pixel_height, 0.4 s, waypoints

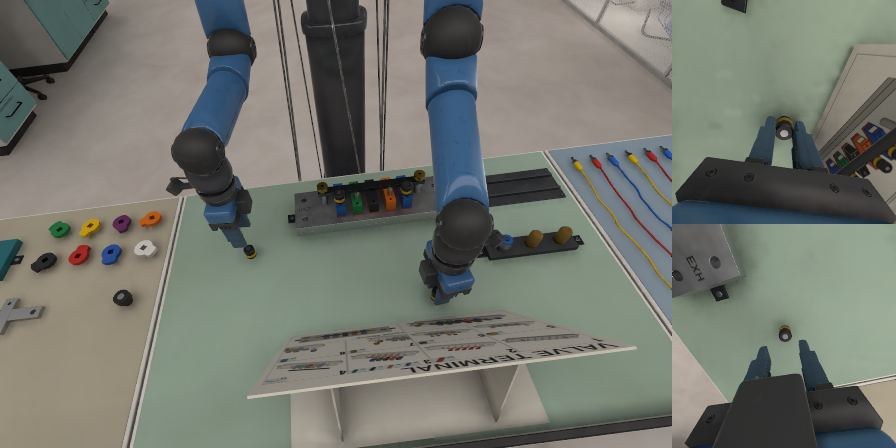R -244 572 414, 0 100 0, 1 0 -100, 42. L 157 634 295, 0 100 0, 21 0 -98, 26. Base. Camera 659, -6 80 60, 100 7 0

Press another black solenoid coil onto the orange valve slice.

R240231087 L436285034500500500487
